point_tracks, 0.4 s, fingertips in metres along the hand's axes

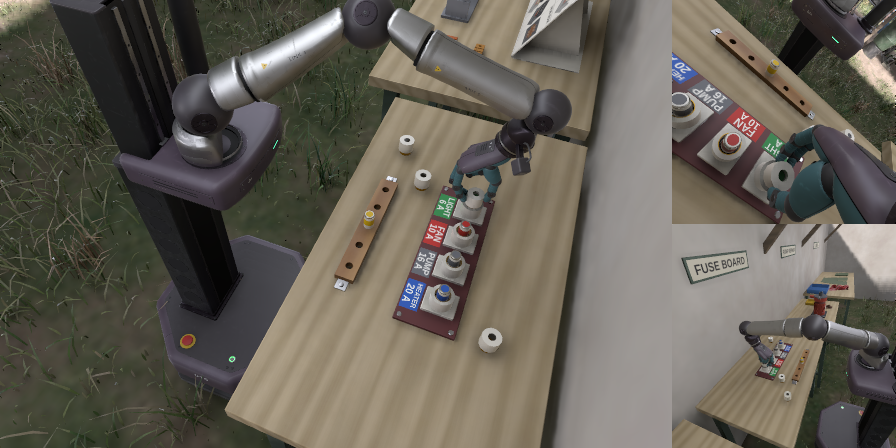R 292 -60 1030, 19 65 73, -92 -14 36, 30, tips 16 25 124, 24 70 125, 6 70 125, -10 43 56, -22 42 51. Base. Camera 848, 0 -61 -79
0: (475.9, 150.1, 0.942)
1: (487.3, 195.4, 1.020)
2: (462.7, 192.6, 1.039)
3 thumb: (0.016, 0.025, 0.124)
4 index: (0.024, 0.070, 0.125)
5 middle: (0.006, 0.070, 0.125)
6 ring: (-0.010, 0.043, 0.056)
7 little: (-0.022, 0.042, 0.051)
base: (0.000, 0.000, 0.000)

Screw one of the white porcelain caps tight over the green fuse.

0: (475.4, 151.8, 0.939)
1: (488.7, 193.3, 1.023)
2: (460.6, 194.4, 1.036)
3 thumb: (0.016, 0.021, 0.124)
4 index: (0.024, 0.075, 0.125)
5 middle: (0.006, 0.074, 0.125)
6 ring: (-0.011, 0.043, 0.056)
